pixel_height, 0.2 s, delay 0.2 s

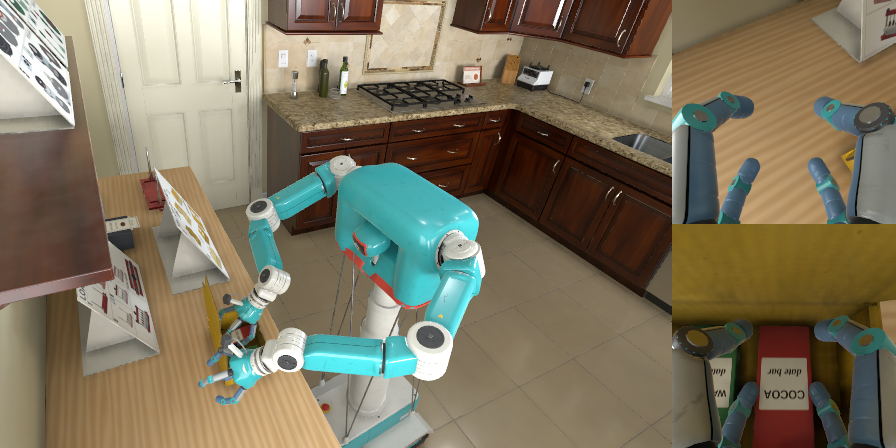R -221 983 875, -57 78 -25, 19 42 89, 68, tips 0 -41 123, 40 0 123, 0 40 123, -40 0 123. L -197 865 628, -78 62 5, -38 -55 75, 66, tips 0 40 123, 40 0 123, 0 -40 123, -39 0 123. Base. Camera 1029, 5 55 83, 100 -9 0

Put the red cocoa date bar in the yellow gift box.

R229333043500500500493t500493500i508500500m500479494r521500494 L215379164t500500500i500500500m500500500r500500500 B500500500
